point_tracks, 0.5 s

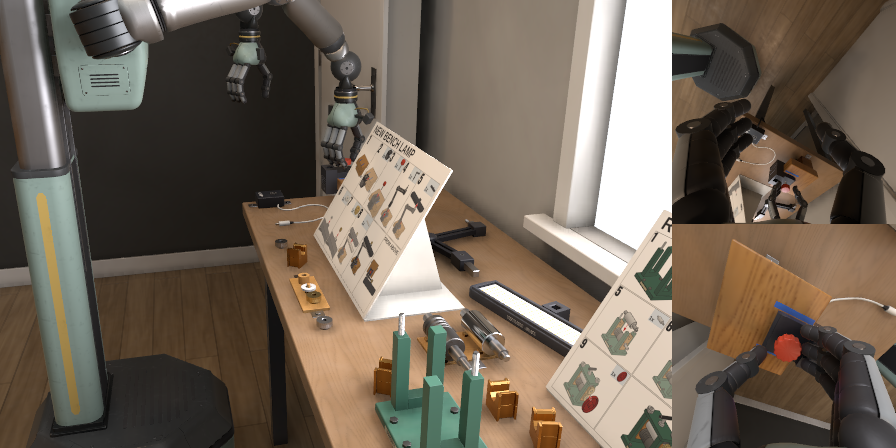R 25 -173 1702, 0 94 35, -70 25 -67, 39, tips 0 -29 145, 23 27 146, 0 28 147, -23 27 147. L -240 -369 1860, 0 94 34, 71 -24 66, 75, tips 0 48 145, 23 -45 147, 0 -45 147, -23 -45 147. Base. Camera 557, 0 -94 -35
0: (344.7, 110.9, 1.660)
1: (352.3, 154.8, 1.722)
2: (336.5, 158.8, 1.682)
3: (0.000, -0.029, 0.145)
4: (0.023, 0.027, 0.146)
5: (0.000, 0.028, 0.147)
6: (-0.023, 0.027, 0.147)
10: (249.2, 50.3, 1.818)
11: (264.0, 91.9, 1.891)
12: (237.4, 95.5, 1.828)
13: (0.000, 0.048, 0.145)
14: (0.023, -0.045, 0.147)
15: (0.000, -0.045, 0.147)
16: (-0.023, -0.045, 0.147)
base: (0.000, 0.000, 0.000)

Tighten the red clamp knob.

0: (344.2, 111.0, 1.660)
1: (339.5, 154.1, 1.728)
2: (348.0, 159.6, 1.676)
4: (0.023, 0.028, 0.146)
10: (249.1, 50.3, 1.818)
11: (264.1, 91.8, 1.891)
12: (237.2, 95.5, 1.828)
14: (0.023, -0.046, 0.147)
15: (0.000, -0.047, 0.147)
16: (-0.023, -0.046, 0.147)
